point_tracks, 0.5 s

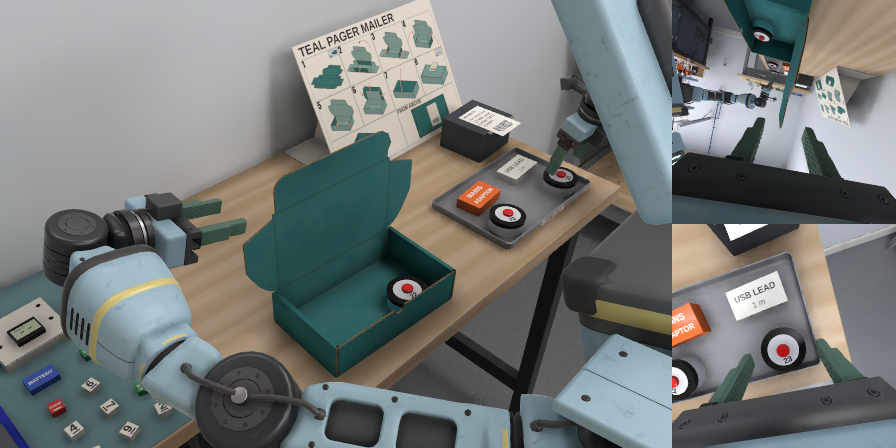R 469 -130 1384, -16 64 75, 76 -40 50, 83. L -153 -10 932, 73 -18 65, -65 -46 61, 50. Base. Camera 824, 1 -79 -62
0: (591.6, 114.4, 1.294)
1: (549.9, 168.1, 1.358)
2: (580.0, 150.2, 1.411)
10: (143.1, 232.8, 0.854)
11: (209.7, 204.5, 0.954)
12: (238.1, 227.6, 0.911)
base: (0.000, 0.000, 0.000)

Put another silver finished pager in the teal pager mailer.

0: (586.2, 128.6, 1.313)
1: (545.4, 181.0, 1.378)
2: (575.3, 162.8, 1.430)
10: (143.4, 232.6, 0.854)
11: (209.9, 204.4, 0.954)
12: (238.4, 227.5, 0.911)
